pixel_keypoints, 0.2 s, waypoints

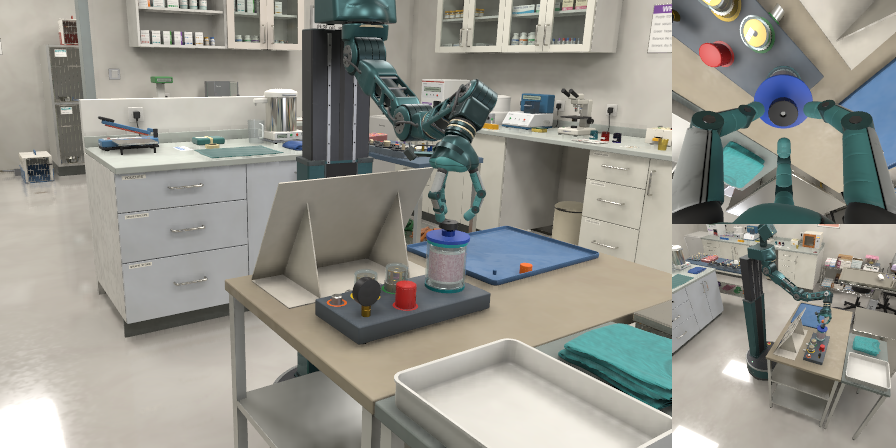R 241 -25 1259, -1 97 26, 71 -18 68, 54, tips 0 -35 153, 31 18 153, -30 17 153. Base. Camera 508, 1 -97 -26

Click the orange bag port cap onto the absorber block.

R625383511608472505634462516t500489500i509505500m490506500 B500500500
